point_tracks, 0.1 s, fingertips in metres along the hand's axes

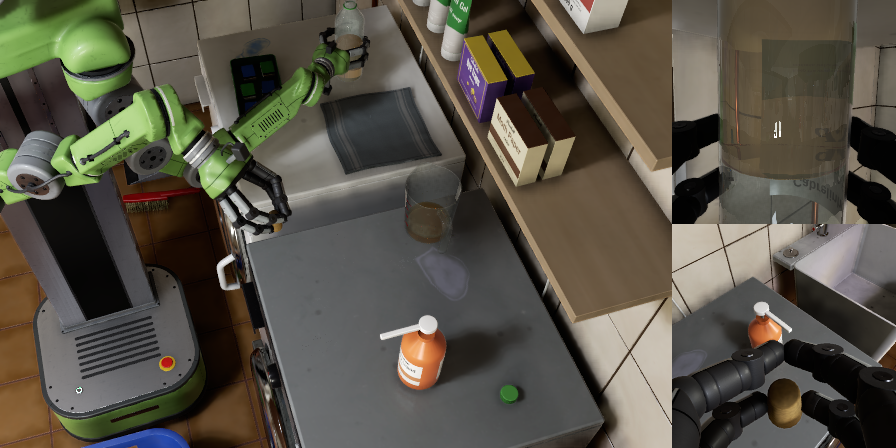R -98 -13 1287, 72 65 25, -46 71 -53, 0, tips 18 -6 146, 18 7 146, -18 17 147, -18 -18 147. L 34 -470 2002, 42 -59 69, -90 -35 25, 66, tips 19 41 146, 18 -41 146, -18 -40 146, -18 39 146. Camera 1449, 1 -59 -81
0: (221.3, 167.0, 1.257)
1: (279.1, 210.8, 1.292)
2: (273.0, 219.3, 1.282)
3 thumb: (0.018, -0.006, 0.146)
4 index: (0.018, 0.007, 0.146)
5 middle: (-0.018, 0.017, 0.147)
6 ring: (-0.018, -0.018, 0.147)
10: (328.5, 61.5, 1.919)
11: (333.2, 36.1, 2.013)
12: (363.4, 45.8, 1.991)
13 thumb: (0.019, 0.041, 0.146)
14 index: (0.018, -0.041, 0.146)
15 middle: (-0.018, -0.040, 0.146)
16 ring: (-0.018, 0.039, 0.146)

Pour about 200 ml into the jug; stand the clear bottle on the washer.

0: (221.2, 167.0, 1.257)
1: (279.0, 210.7, 1.292)
2: (272.9, 219.3, 1.282)
3 thumb: (0.018, -0.004, 0.145)
4 index: (0.018, 0.003, 0.145)
5 middle: (-0.018, 0.013, 0.144)
6 ring: (-0.018, -0.012, 0.145)
10: (328.4, 61.7, 1.919)
11: (335.7, 37.1, 2.011)
12: (360.7, 45.2, 1.993)
13 thumb: (0.019, 0.014, 0.140)
14 index: (0.018, -0.001, 0.135)
15 middle: (-0.018, -0.001, 0.135)
16 ring: (-0.018, 0.002, 0.135)
